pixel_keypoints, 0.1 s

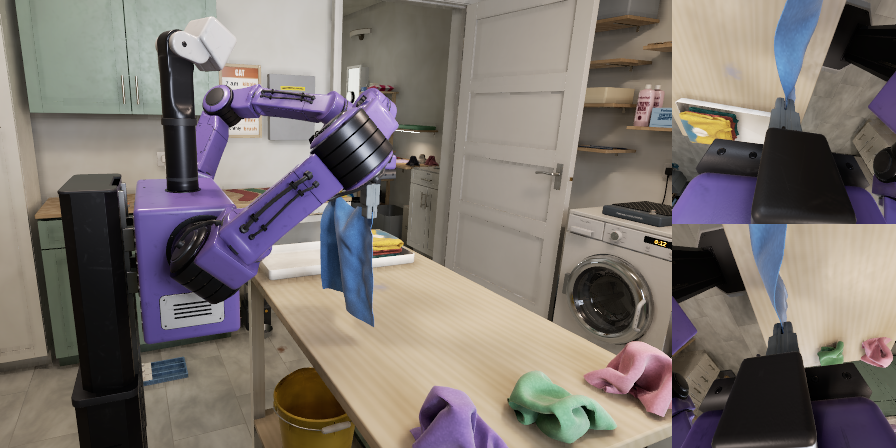R 72 -26 991, -2 97 25, 91 -8 40, 2. L -8 -71 1166, -2 97 25, -92 8 -39, 2. Base. Camera 1357, 2 -97 -24

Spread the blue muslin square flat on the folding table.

R535411502531494503537493501 L497395507493467508498466506 B500500500
